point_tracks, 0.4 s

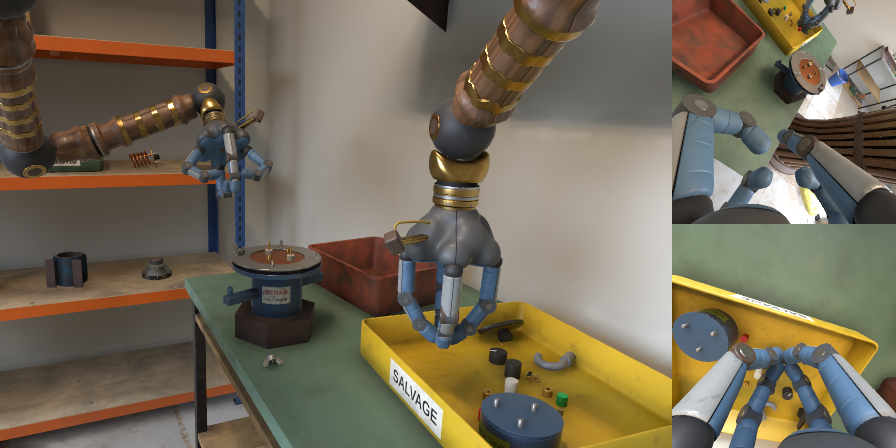R 150 152 738, -4 98 22, 13 -21 97, 8, tips 0 -14 178, 12 -1 176, 0 14 177, -13 0 176. L -221 -81 1148, 33 79 -52, 32 -61 -73, 14, tips 0 0 178, 34 0 132, 0 -34 132, -34 0 132. Base. Camera 401, 4 -97 -22
0: (449.8, 248.6, 0.712)
1: (442.7, 335.5, 0.724)
2: (441.3, 327.2, 0.752)
3: (0.000, -0.014, 0.178)
4: (0.012, -0.001, 0.176)
5: (0.000, 0.014, 0.177)
6: (-0.013, 0.000, 0.176)
10: (221.8, 146.4, 1.210)
11: (235.1, 180.6, 1.135)
12: (232.2, 191.1, 1.160)
13: (0.000, 0.000, 0.178)
14: (0.034, 0.000, 0.132)
15: (0.000, -0.034, 0.132)
16: (-0.034, 0.000, 0.132)
base: (0.000, 0.000, 0.000)

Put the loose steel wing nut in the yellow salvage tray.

0: (476.4, 289.6, 0.689)
1: (466.0, 376.6, 0.706)
2: (468.9, 370.2, 0.724)
3: (0.000, -0.006, 0.174)
4: (0.003, 0.002, 0.170)
5: (0.004, 0.007, 0.173)
6: (-0.003, -0.006, 0.170)
10: (221.9, 146.2, 1.209)
11: (235.1, 180.6, 1.135)
12: (232.3, 190.9, 1.160)
13: (0.000, -0.001, 0.178)
16: (-0.034, 0.000, 0.133)
